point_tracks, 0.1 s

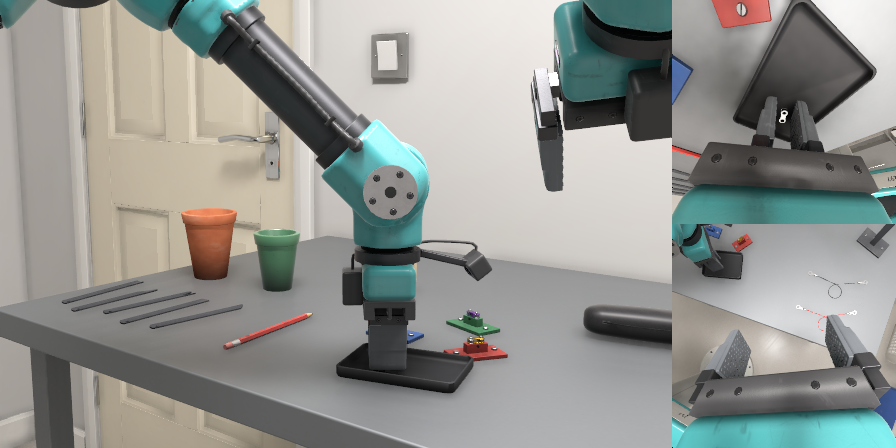R 191 -48 495, 22 61 76, 97 -10 -20, 94. L 55 140 847, 1 99 15, -1 15 -99, 20. Camera 294, 0 -99 -16
0: (652.5, -10.8, 0.404)
1: (543.2, 157.8, 0.507)
2: (732.5, 136.1, 0.484)
10: (386.4, 243.4, 0.828)
11: (387.0, 358.5, 0.827)
12: (385.0, 346.6, 0.867)

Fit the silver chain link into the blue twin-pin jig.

10: (386.5, 247.1, 0.829)
11: (387.0, 362.1, 0.828)
12: (385.0, 350.1, 0.867)
